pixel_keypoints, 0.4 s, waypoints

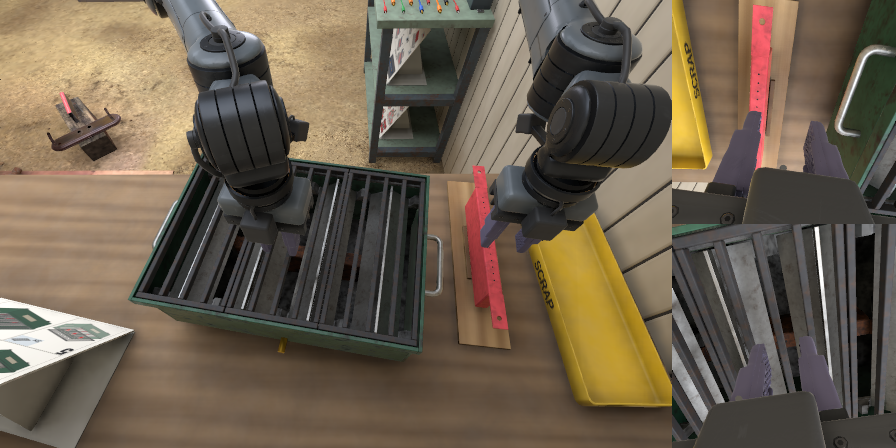R -77 24 474, 1 52 86, -98 -15 10, 26. L 238 20 477, 1 51 86, -98 -14 10, 38. Base. Camera 640, -1 -51 -86

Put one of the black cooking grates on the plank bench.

R443428591 L711441501 B500500500
